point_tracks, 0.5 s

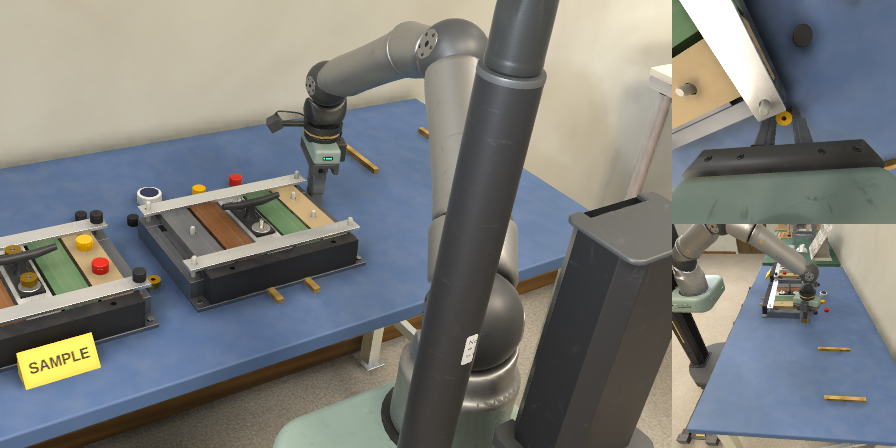R -40 -54 1609, -12 84 53, -24 -54 81, 22. Base. Camera 1592, 11 -85 -52
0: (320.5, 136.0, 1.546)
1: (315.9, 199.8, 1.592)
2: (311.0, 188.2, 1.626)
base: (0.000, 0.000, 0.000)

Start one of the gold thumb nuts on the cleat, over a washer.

0: (322.8, 115.1, 1.525)
1: (317.3, 178.7, 1.576)
2: (313.8, 170.8, 1.600)
